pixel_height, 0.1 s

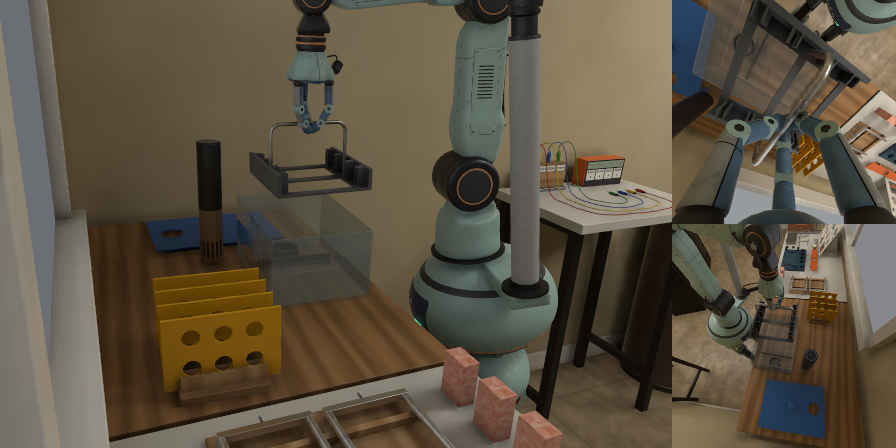R -46 205 1185, 1 100 0, 41 -1 -91, 0, tips 0 -6 145, 6 3 145, -4 2 146. Base. Camera 553, 1 33 94, 100 -4 0

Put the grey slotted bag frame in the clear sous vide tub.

R309126348500500500545t500528479i466482466m537479461 B500500500
